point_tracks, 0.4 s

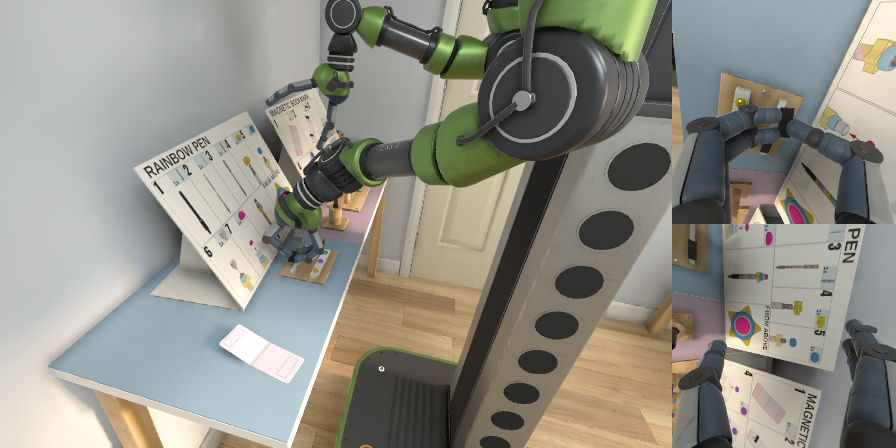R -87 -232 773, -69 68 26, -71 -58 -40, 126, tips 0 -75 146, 12 74 147, -12 74 147. L -90 71 709, -16 82 55, -99 -15 -8, 5, tips 0 11 128, 12 -11 130, -12 -11 130. Base. Camera 463, 4 -86 -50
0: (332.8, 80.3, 0.742)
1: (320.2, 143.1, 0.802)
2: (271.5, 98.6, 0.744)
3: (0.000, -0.075, 0.146)
4: (0.012, 0.074, 0.147)
5: (-0.012, 0.074, 0.147)
10: (298.0, 208.7, 0.643)
11: (286.1, 256.0, 0.708)
12: (298.1, 257.6, 0.710)
13: (0.000, 0.011, 0.128)
14: (0.012, -0.011, 0.130)
15: (-0.012, -0.011, 0.130)
base: (0.000, 0.000, 0.000)

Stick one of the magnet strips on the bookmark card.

0: (333.0, 80.3, 0.742)
1: (320.2, 143.1, 0.801)
2: (271.6, 98.5, 0.743)
10: (302.6, 231.5, 0.586)
11: (271.1, 269.8, 0.652)
12: (280.4, 266.6, 0.668)
14: (0.012, -0.010, 0.129)
15: (-0.012, -0.009, 0.129)
